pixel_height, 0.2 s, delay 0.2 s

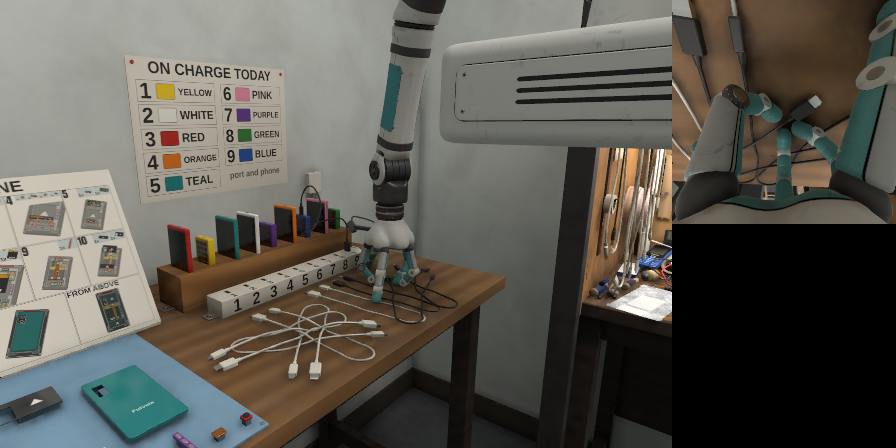R 111 355 924, 0 100 0, 100 0 -1, 19, tips 0 -18 132, 113 -37 129, 10 14 132, -10 14 132, -111 -36 131. Base. Camera 354, 0 23 97, 100 1 0

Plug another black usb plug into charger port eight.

R388284000500500500488t500507501i500500500m495494501r504493501l498499497 B500500500
